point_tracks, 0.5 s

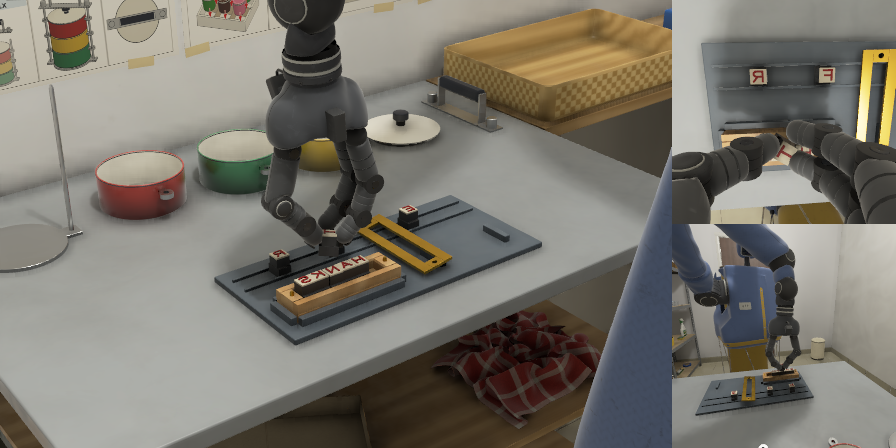R -12 1 1229, 6 86 51, 86 -31 41, 6, tips 0 -16 175, 15 11 176, -15 15 178. Camera 1465, -2 -89 -45
0: (316.0, 125.6, 1.168)
1: (313.5, 228.0, 1.224)
2: (334.2, 220.6, 1.235)
3: (0.000, -0.016, 0.175)
4: (0.015, 0.011, 0.176)
5: (-0.015, 0.015, 0.178)

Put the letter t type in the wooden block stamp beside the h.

0: (344.1, 123.2, 1.183)
1: (359.5, 219.5, 1.246)
2: (376.4, 218.9, 1.238)
3: (0.000, -0.012, 0.174)
4: (0.015, 0.012, 0.176)
5: (-0.015, 0.009, 0.176)
